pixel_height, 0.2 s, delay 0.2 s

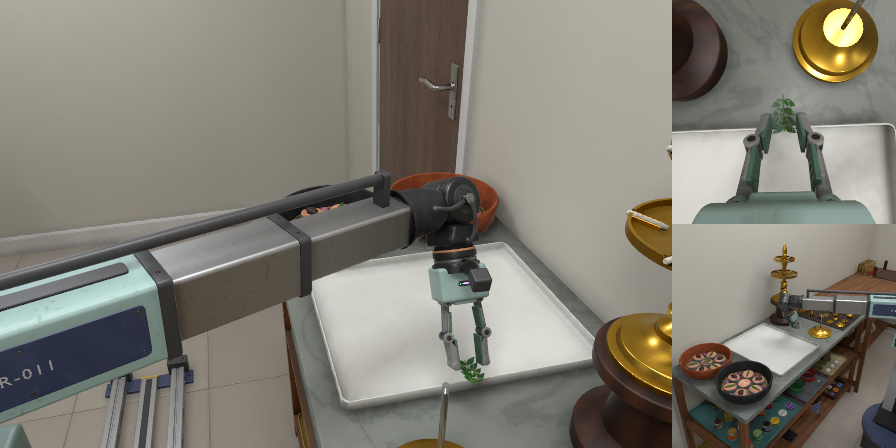R 175 567 614, 10 87 -49, -98 0 -19, 31. Base. Camera 647, -2 48 88, 100 3 0

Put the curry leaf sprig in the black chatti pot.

R462345081504500501499 B500500500
